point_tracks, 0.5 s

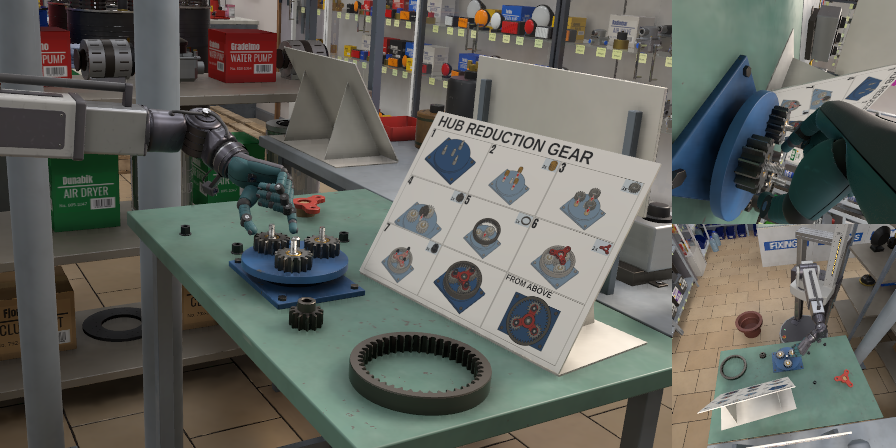R -101 5 1310, 13 77 -62, 98 -2 19, 28, tips 15 13 122, 15 79 123, 7 33 70, -8 29 65, -17 31 57. Base. Camera 480, 5 -95 -30
0: (267.0, 171.8, 1.385)
1: (258.1, 226.2, 1.305)
2: (287.4, 225.7, 1.314)
3: (0.015, 0.013, 0.122)
4: (0.015, 0.079, 0.123)
5: (0.007, 0.033, 0.070)
6: (-0.008, 0.029, 0.065)
7: (-0.017, 0.031, 0.057)
base: (0.000, 0.000, 0.000)

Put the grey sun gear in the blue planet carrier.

0: (280.2, 173.9, 1.285)
1: (268.1, 233.3, 1.204)
2: (309.6, 232.2, 1.217)
3: (0.015, 0.005, 0.122)
4: (0.015, 0.090, 0.122)
5: (0.007, 0.036, 0.083)
6: (-0.008, 0.030, 0.070)
7: (-0.017, 0.032, 0.068)
